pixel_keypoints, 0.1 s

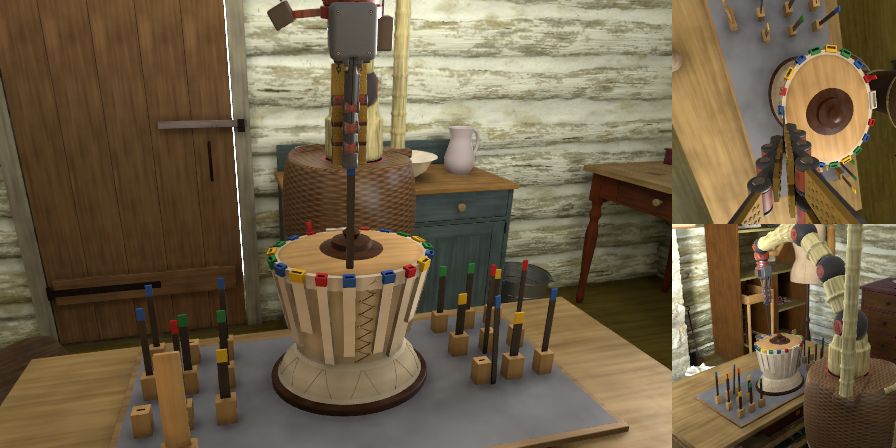R 18 -92 600, 0 88 47, -4 -47 88, 2. Base. Camera 551, 0 -95 -32

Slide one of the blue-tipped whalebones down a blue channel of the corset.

R514254494513402498512395492 B500500500
